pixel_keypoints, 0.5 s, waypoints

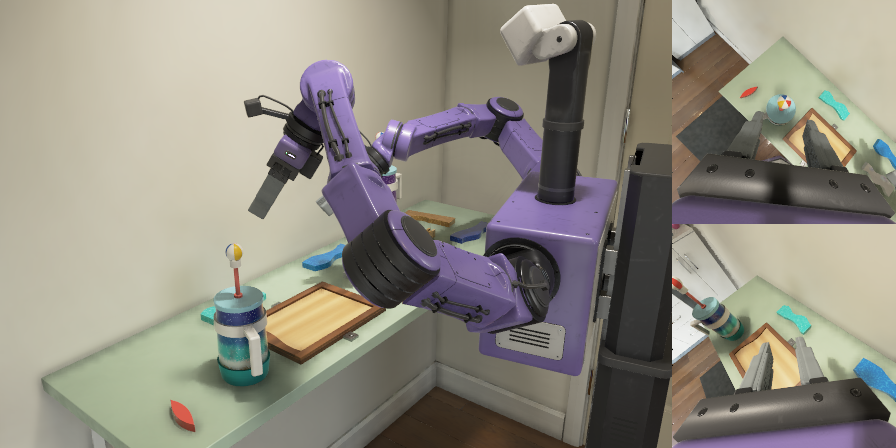R -21 -40 1342, -75 67 -3, -26 -25 93, 34. L -117 -36 1024, -51 78 36, 10 -36 93, 56. Base. Camera 659, -3 -93 -36

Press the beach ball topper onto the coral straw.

R531415500 L465370499434451499424473499
